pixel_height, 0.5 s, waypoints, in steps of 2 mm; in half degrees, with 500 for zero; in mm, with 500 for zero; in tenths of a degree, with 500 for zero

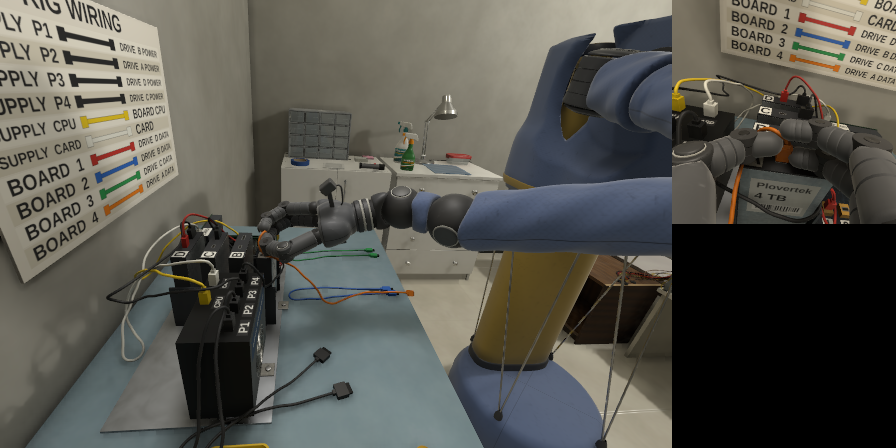R -120 256 496, -96 26 -5, -9 -15 98, 0, tips 0 -13 157, 15 5 158, -15 16 160. Base. Camera 1231, 3 41 91, 100 -7 0

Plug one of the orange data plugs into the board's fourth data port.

R260236487500500500499t500503497i500501499m500495497 B500500500
